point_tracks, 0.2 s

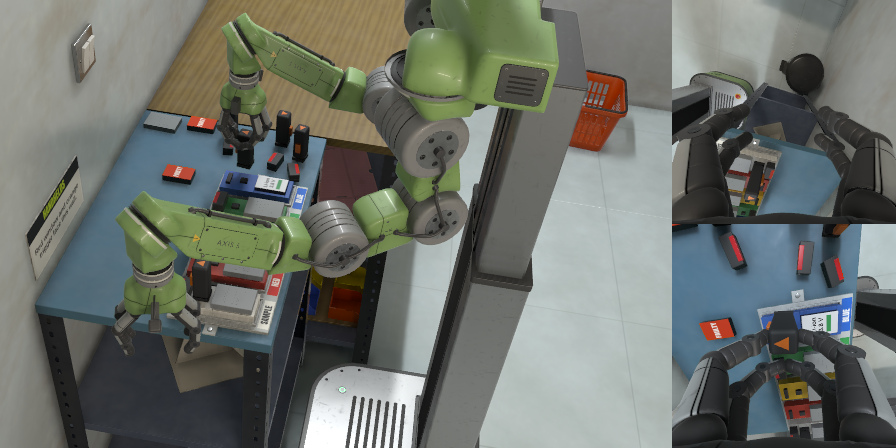R -200 -179 1798, -9 73 67, 95 25 -15, 24, tips 19 -20 146, 18 20 146, -18 6 141, -18 -4 141. L -285 185 1345, -9 74 67, -99 3 -16, 76, tips 18 46 146, 18 -46 147, -18 -46 147, -18 46 147. Base. Camera 1226, 9 -74 -67
0: (242.7, 93.3, 1.717)
1: (232.3, 137.5, 1.801)
2: (251.7, 142.4, 1.794)
3: (0.019, -0.020, 0.146)
4: (0.018, 0.020, 0.146)
5: (-0.018, 0.006, 0.141)
6: (-0.018, -0.004, 0.141)
10: (154.1, 287.0, 1.264)
11: (127.7, 339.4, 1.337)
12: (188.6, 336.6, 1.352)
13: (0.018, 0.046, 0.146)
14: (0.018, -0.046, 0.147)
15: (-0.018, -0.046, 0.147)
16: (-0.018, 0.046, 0.147)
base: (0.000, 0.000, 0.000)

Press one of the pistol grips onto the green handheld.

0: (237.5, 108.2, 1.662)
1: (230.1, 154.4, 1.744)
2: (243.7, 157.2, 1.741)
3: (0.019, 0.007, 0.133)
4: (0.018, -0.019, 0.125)
5: (-0.018, -0.015, 0.128)
6: (-0.018, 0.016, 0.129)
10: (154.1, 287.0, 1.264)
11: (127.6, 339.3, 1.337)
12: (188.8, 336.4, 1.352)
14: (0.018, -0.047, 0.146)
15: (-0.018, -0.047, 0.146)
